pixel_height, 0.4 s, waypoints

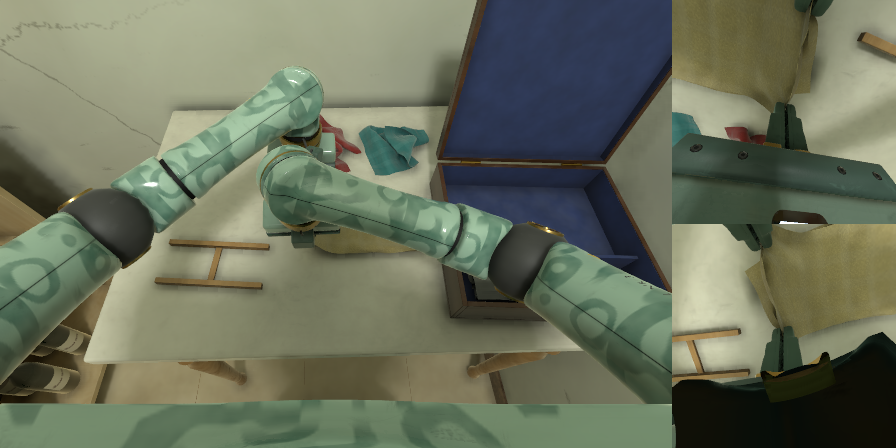R -51 499 289, -1 97 24, 100 0 5, 2. L -58 501 398, -1 100 2, -100 -1 -4, 2. Base. Head 0 58. Camera 566, 0 85 53, 100 0 0

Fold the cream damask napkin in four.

R308229082500500500501 L307181080500500500502 B500500500
